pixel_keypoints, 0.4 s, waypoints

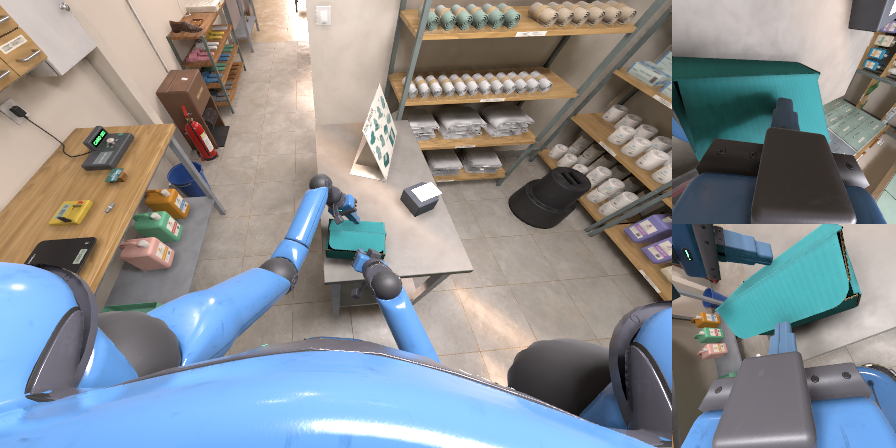R 82 102 773, -19 -23 95, 90 34 26, 0. L 79 -17 872, 57 49 66, 81 -25 -52, 0. Base. Camera 849, 0 -54 -84

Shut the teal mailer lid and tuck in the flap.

R536559498517539494522542496 L502468503521492503517494502 B500500500
